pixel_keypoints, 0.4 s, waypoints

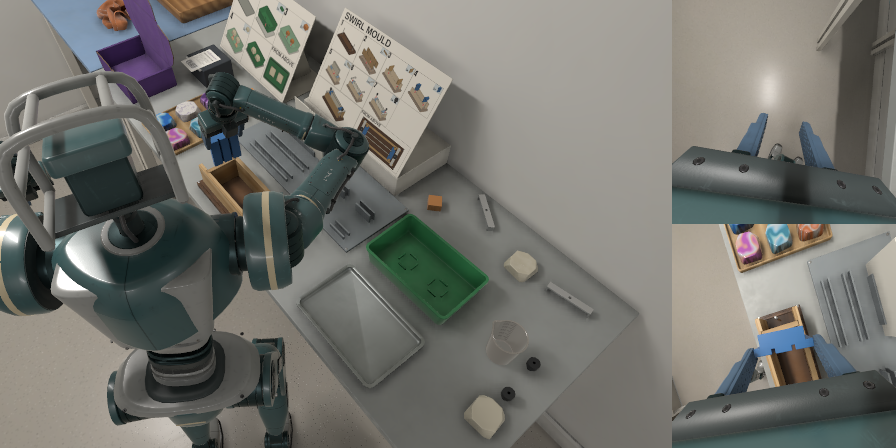R -289 -222 1268, -20 34 92, 83 -44 35, 78. L -738 -68 1223, -17 32 93, 88 -38 30, 45. Base. Camera 1087, 1 -60 -80

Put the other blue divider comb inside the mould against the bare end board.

R382342520366389518395368517 L184428500 B500500500
